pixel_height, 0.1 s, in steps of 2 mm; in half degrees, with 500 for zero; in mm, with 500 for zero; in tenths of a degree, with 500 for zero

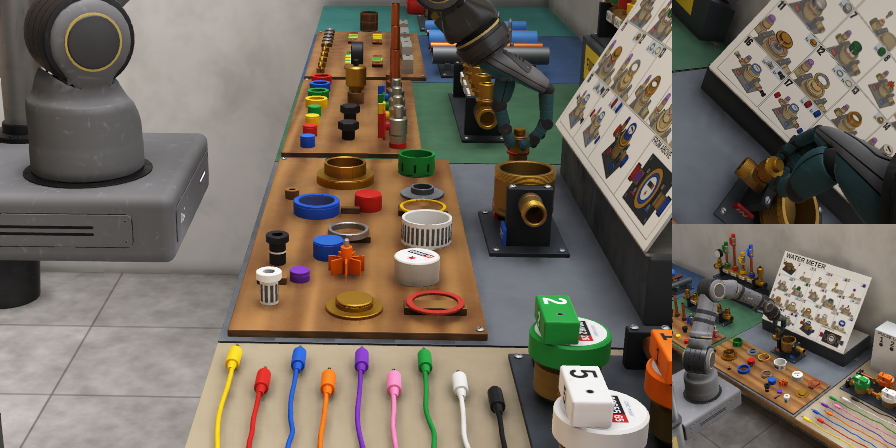R 223 342 1312, -2 100 1, 100 3 -9, 8, tips 10 28 104, 20 55 105, 6 43 105. Base. Camera 1264, 0 32 95, 100 0 0

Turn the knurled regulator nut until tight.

R518136461499526501492t507517494i499491498m499493496 B500500500
